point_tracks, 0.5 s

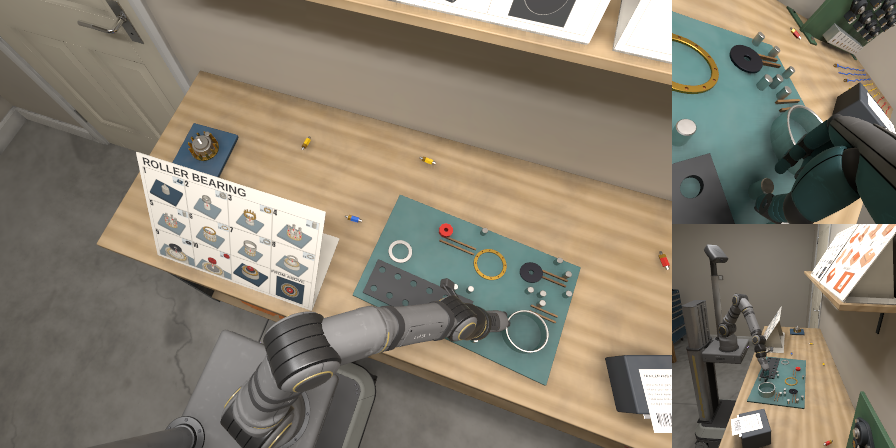R 326 220 917, 6 36 93, 100 -4 -4, 14, tips 13 21 104, 13 58 105, 5 37 62. Base. Camera 1871, -5 -36 -93
0: (500.0, 314.2, 0.805)
1: (475.2, 323.2, 0.917)
2: (490.7, 322.8, 0.916)
3: (0.013, 0.021, 0.104)
4: (0.013, 0.058, 0.105)
5: (0.005, 0.037, 0.062)
base: (0.000, 0.000, 0.000)

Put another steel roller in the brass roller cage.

0: (498.0, 314.4, 0.814)
1: (474.9, 323.2, 0.926)
2: (488.1, 322.8, 0.925)
3: (0.013, 0.026, 0.104)
4: (0.013, 0.053, 0.105)
5: (0.005, 0.036, 0.061)
